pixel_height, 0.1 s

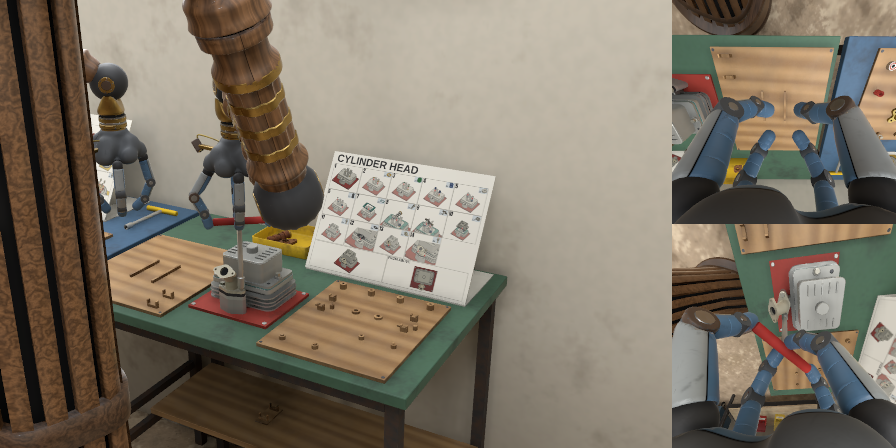R -203 591 1536, -1 100 -1, 99 1 17, 103, tips 0 -61 178, 14 0 178, 0 61 178, -13 0 178. L -494 618 1709, 0 100 0, -96 0 -28, 46, tips 0 33 179, 33 0 179, 0 -33 179, -33 0 179. Base. Camera 807, 0 36 93, 100 0 0

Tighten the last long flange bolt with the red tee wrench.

R238220215500550499485t501530491i465500474m501459487r531500477 L121203189500500500501t500500500i501500500m500500500r500500500 B500500500
